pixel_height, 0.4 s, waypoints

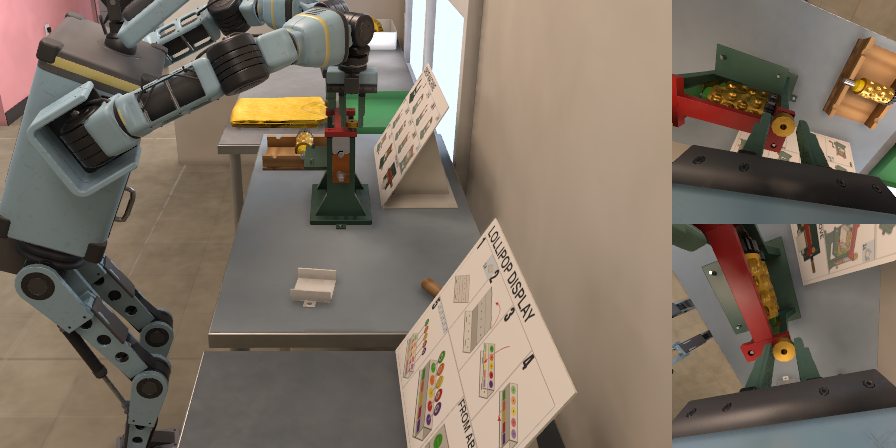R 36 513 1541, 0 100 0, 100 0 -6, 28. L -13 513 1698, 0 100 0, -9 0 100, 37. Base. Camera 762, 0 45 89, 100 0 0

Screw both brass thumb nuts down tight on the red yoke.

R351121248500463500515 L330100249500391499500 B500500500
